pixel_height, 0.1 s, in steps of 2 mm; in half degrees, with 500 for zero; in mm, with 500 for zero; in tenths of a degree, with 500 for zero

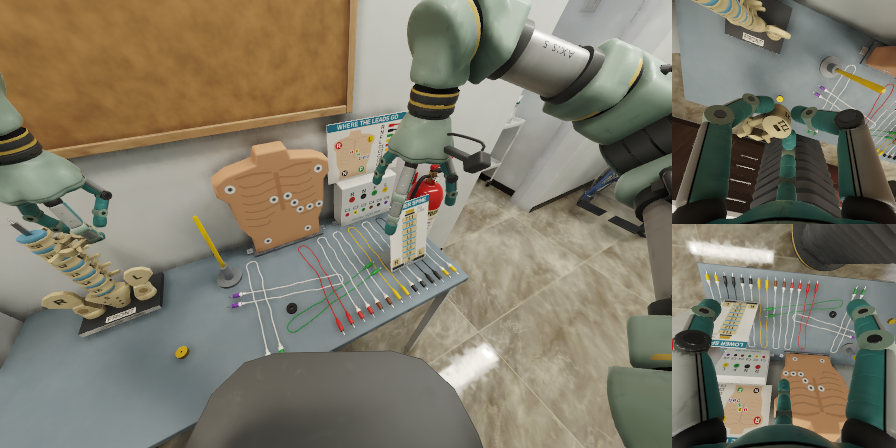R 128 250 326, 0 100 0, -100 0 -2, 142, tips 0 -82 147, 71 41 147, -71 41 147. L -459 296 294, -7 100 1, 25 1 97, 30, tips 0 17 142, 25 -6 145, -25 -6 144. Base. Camera 1431, 0 69 72, 100 0 0

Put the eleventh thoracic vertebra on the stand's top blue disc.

R405199590t500500500i500500500 L079226570504447501486t500500500i483501494m516501495 B500500500
